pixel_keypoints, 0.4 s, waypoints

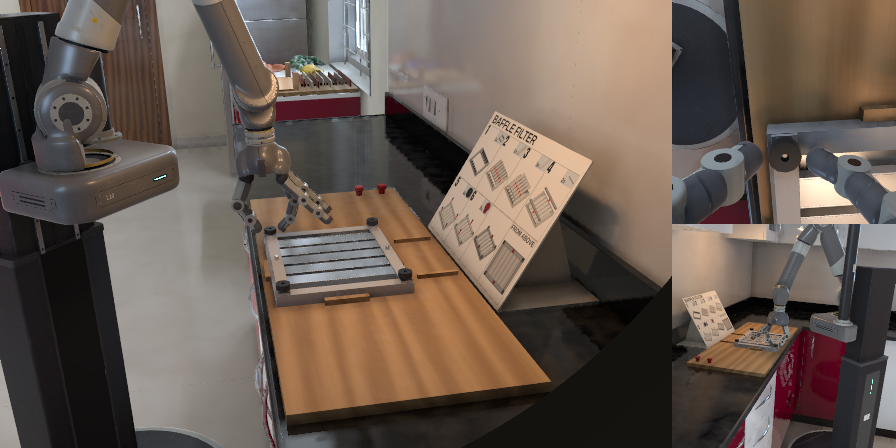R -142 -3 1461, 6 93 36, 100 -8 4, 32, tips 0 -28 176, 30 123 158, 0 27 178, -30 122 160. Base. Camera 586, -3 -93 -36

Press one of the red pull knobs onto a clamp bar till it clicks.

R436384511428467511455464510t500498500i500501499m500502500r500504496 B500500500
